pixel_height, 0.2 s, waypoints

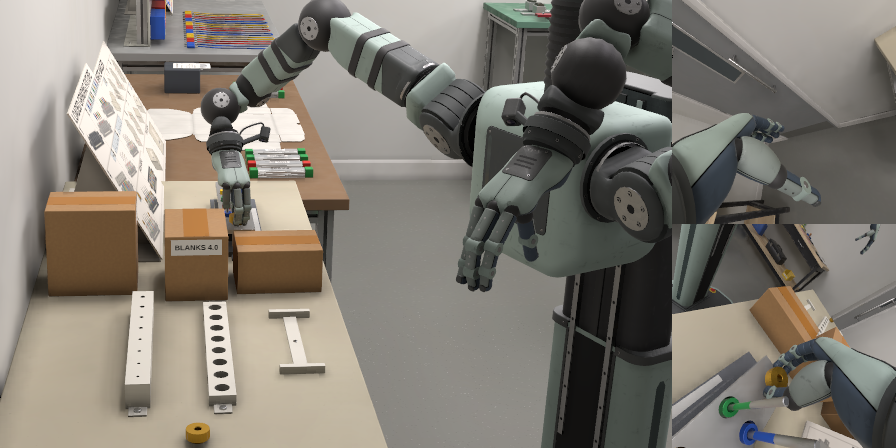R -150 651 1887, 1 100 0, 29 0 -96, 23, tips 12 21 104, 20 56 106, 5 57 105, -8 34 50. L 174 387 1010, 0 100 0, 72 0 69, 81, tips 13 10 103, 18 -89 104, 3 -89 105, -11 -90 102. Base. Camera 718, 1 33 94, 100 -4 0

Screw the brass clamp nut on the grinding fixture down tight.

R237216066500555501485t501512497i499493498m500495498r500500499 L498263330 B500500500
